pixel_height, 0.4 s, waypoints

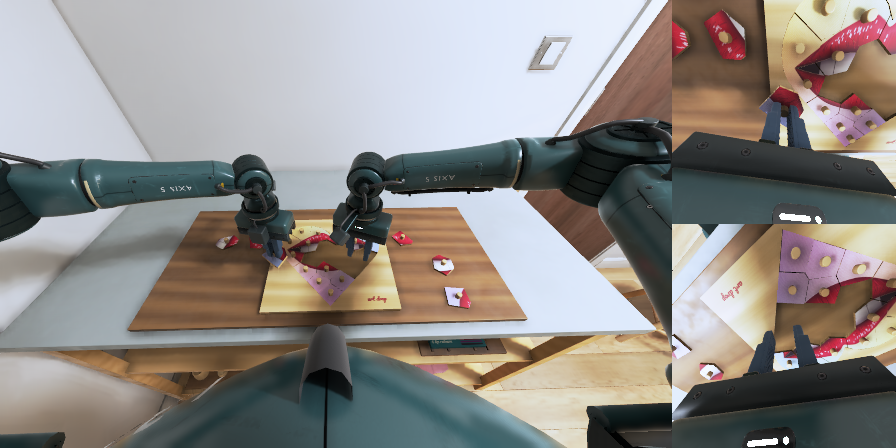R 53 413 327, 0 100 0, -94 0 35, 27. L -147 424 339, 0 100 0, 98 0 -21, 11. Base. Camera 500, 0 70 72, 100 0 0

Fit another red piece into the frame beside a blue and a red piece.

R407248088500499500500 L322246076501417499489 B500500500
